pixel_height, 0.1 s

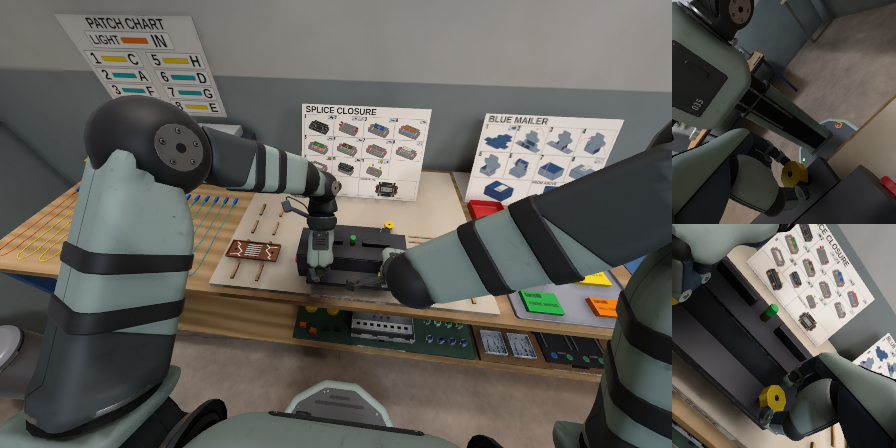R 115 479 254, 0 100 0, 19 0 98, 17, tips 13 20 104, 13 61 106, 6 37 53, -9 36 47. L -44 482 272, 0 100 0, 1 0 100, 17, tips 13 -19 105, 13 -61 106, 6 -38 53, -8 -36 47. Base. Head 6 49. Camera 584, 0 75 66, 100 0 0

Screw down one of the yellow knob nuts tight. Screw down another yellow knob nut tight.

R384275104499489500504t500497500i500503500m500500505r500498505 L317269102500489500506t500504500i500497500m500500500r500500500 B500500500
